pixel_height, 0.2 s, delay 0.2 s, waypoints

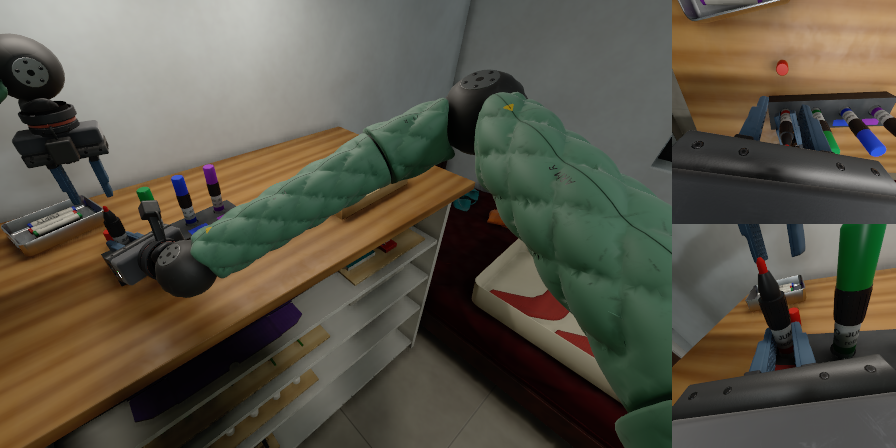R -401 379 454, -84 18 51, 52 0 85, 21. L -449 299 498, 1 100 0, 85 -1 52, 40. Base. Camera 436, 0 59 80, 100 -1 0

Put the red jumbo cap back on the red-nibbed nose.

R121241057500501501480 L103221059500481501500 B500500500
